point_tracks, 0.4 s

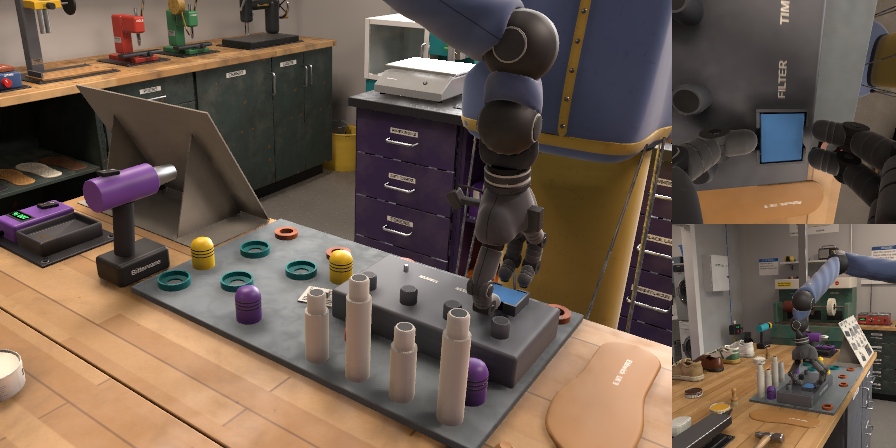R 245 100 957, 10 86 50, 62 -45 64, 50, tips 0 -37 160, 15 35 161, -15 35 161. Base. Camera 1428, 0 -92 -39
0: (504.9, 221.2, 0.897)
1: (491.6, 304.6, 0.935)
2: (513.3, 279.5, 0.980)
3: (0.000, -0.037, 0.160)
4: (0.015, 0.035, 0.161)
5: (-0.015, 0.035, 0.161)
base: (0.000, 0.000, 0.000)

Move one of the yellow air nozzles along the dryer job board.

0: (478.4, 187.6, 0.907)
1: (465.2, 271.3, 0.944)
2: (489.3, 250.6, 0.986)
3: (0.000, -0.035, 0.159)
4: (0.015, 0.034, 0.161)
5: (-0.015, 0.034, 0.161)
base: (0.000, 0.000, -0.001)
